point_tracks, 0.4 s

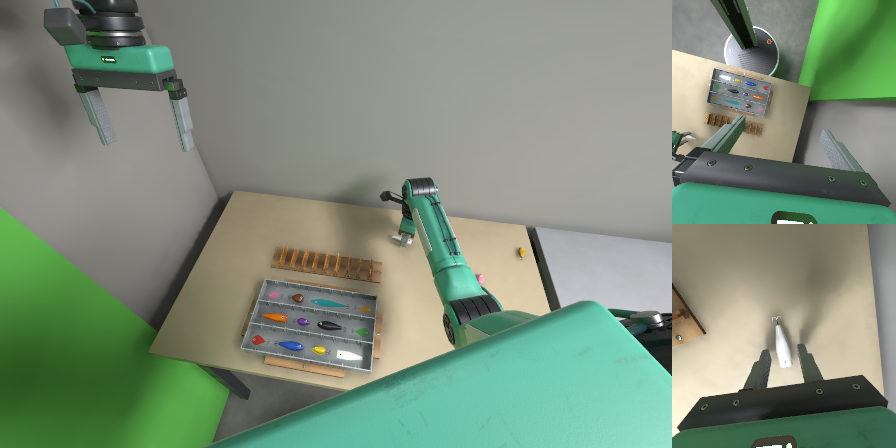R 224 44 980, 0 64 77, 35 -72 60, 39. L -281 -127 451, -5 82 57, -100 -9 4, 110. Base. Head -19 50. Camera 1648, 0 -63 -77
0: (411.6, 211.9, 0.888)
1: (402.2, 243.5, 0.963)
2: (406.2, 229.8, 0.998)
10: (117.0, 44.2, 0.383)
11: (103.6, 134.3, 0.453)
12: (188.7, 141.0, 0.448)
base: (0.000, 0.000, 0.000)
head: (-0.330, 0.880)

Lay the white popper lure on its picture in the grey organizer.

0: (410.8, 213.8, 0.895)
1: (401.6, 245.0, 0.970)
2: (405.6, 231.4, 1.005)
10: (117.0, 44.3, 0.383)
11: (103.5, 134.3, 0.453)
12: (188.7, 141.0, 0.448)
